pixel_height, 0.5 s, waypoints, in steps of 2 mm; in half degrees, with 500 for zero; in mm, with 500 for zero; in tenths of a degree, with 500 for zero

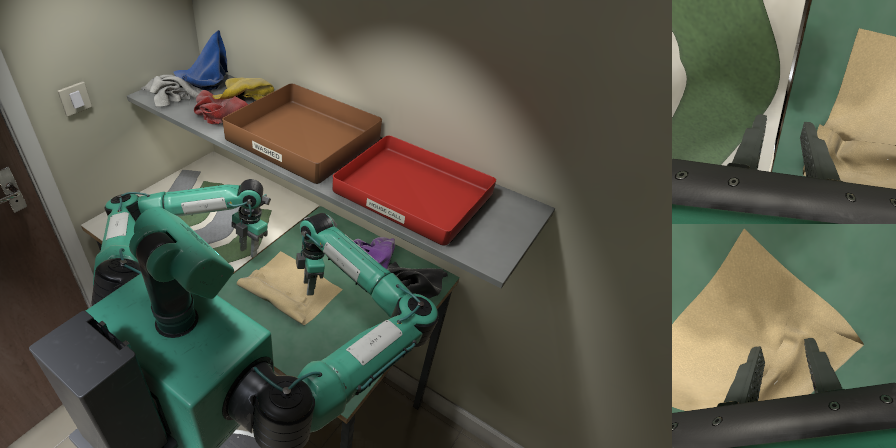R -45 1125 1012, -10 99 -12, 22 -10 -97, 42. L -243 1133 1164, -9 99 -12, 80 0 -60, 36. Base. Camera 1960, 2 66 75, 100 -3 0

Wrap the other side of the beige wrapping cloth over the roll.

R325282411497445519497 L273252407488500509500 B500500500
